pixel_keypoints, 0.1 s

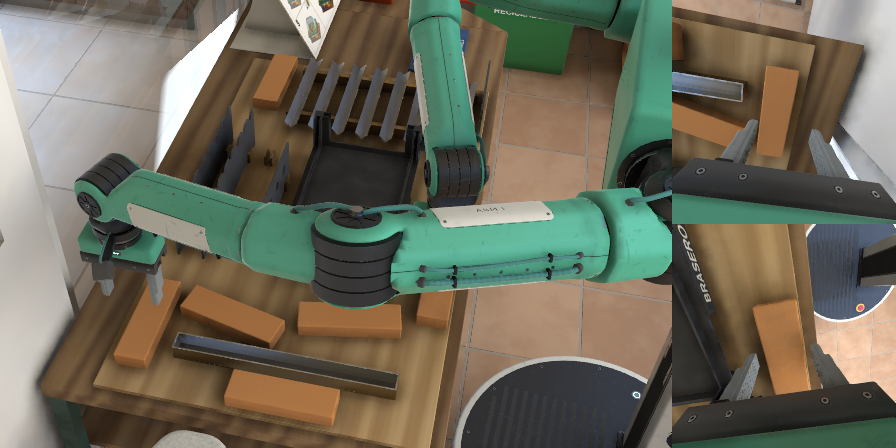R 169 72 1459, -2 71 71, 98 17 -14, 67. L -302 98 1341, -2 70 71, -97 -17 14, 66. Base. Camera 1121, 2 -71 -71

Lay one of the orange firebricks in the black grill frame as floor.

R611490503 L285513500 B500500500
